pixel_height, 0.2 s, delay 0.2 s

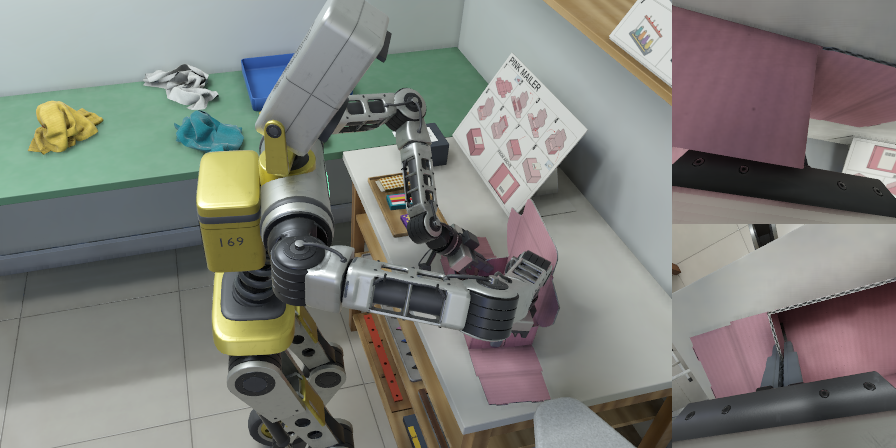R 345 1090 883, -17 99 -1, -7 0 100, 3. L 361 1082 1097, 77 63 7, -9 0 100, 3. Base. Camera 1121, 0 66 75, 100 0 0

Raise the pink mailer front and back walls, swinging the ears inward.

R496334046500500498515 L485268029500500502501 B500500500
